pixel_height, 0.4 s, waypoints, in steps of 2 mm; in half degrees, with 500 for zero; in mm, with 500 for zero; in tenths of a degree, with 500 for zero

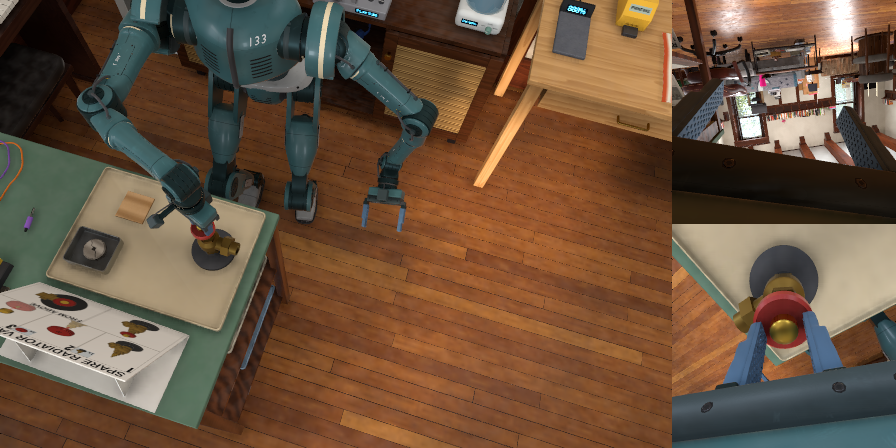R -285 1147 500, -1 100 0, -79 0 62, 36. L 194 1546 678, -14 35 -93, 91 -33 -26, 109. Base. Camera 2121, 3 91 40, 100 -3 0

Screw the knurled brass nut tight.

R199221493500500500506 L381225288500500500500 B500500500
